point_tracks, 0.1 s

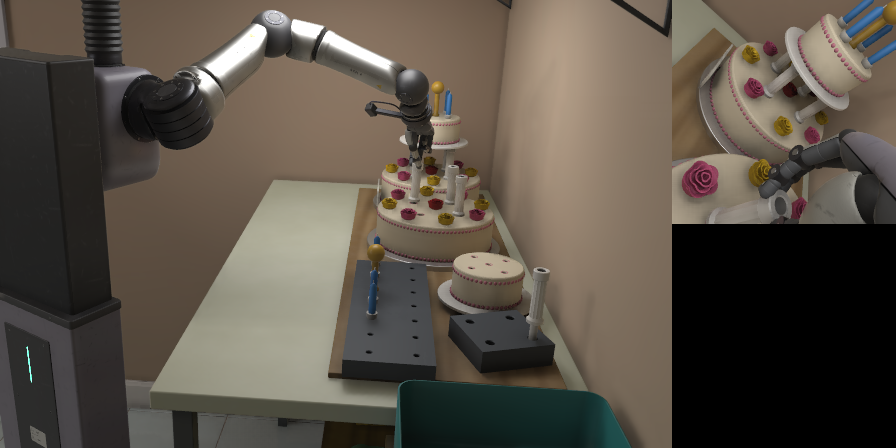R 171 -133 1514, -3 94 33, 42 -28 86, 8, tips 0 30 101, 21 44 102, 11 57 104, -8 36 47. Base. Camera 547, 3 -95 -32
0: (417.6, 107.0, 1.475)
1: (411.5, 163.5, 1.501)
2: (415.6, 160.8, 1.526)
3: (0.000, 0.030, 0.101)
4: (0.021, 0.044, 0.102)
5: (0.011, 0.057, 0.104)
6: (-0.008, 0.036, 0.047)
base: (0.000, 0.000, 0.000)

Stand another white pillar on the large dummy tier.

0: (418.2, 107.4, 1.475)
1: (412.6, 163.4, 1.505)
2: (415.6, 161.5, 1.523)
3: (0.013, 0.057, 0.090)
4: (0.018, 0.037, 0.099)
5: (0.005, 0.040, 0.098)
6: (-0.008, 0.035, 0.047)
